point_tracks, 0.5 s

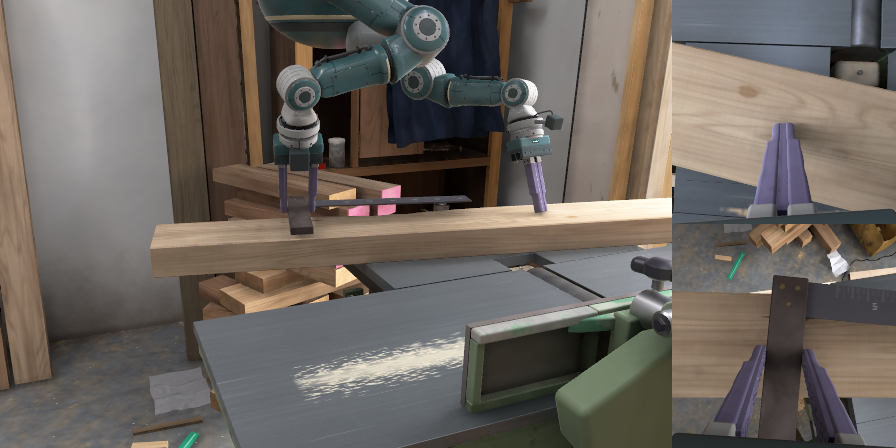R -69 -35 1104, -4 78 62, 99 -4 12, 38. L 407 -35 1222, 18 98 -3, -87 14 -47, 0. Camera 394, 0 -96 -29
0: (297.1, 146.5, 1.029)
1: (280.8, 204.4, 1.101)
2: (312.8, 203.3, 1.107)
10: (528.1, 146.2, 1.225)
11: (535.6, 205.9, 1.217)
12: (542.8, 204.6, 1.226)

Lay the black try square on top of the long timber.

0: (296.9, 158.7, 1.035)
1: (291.5, 215.0, 1.108)
2: (302.6, 214.6, 1.110)
10: (527.3, 148.1, 1.226)
11: (534.6, 207.8, 1.218)
12: (541.8, 206.5, 1.228)
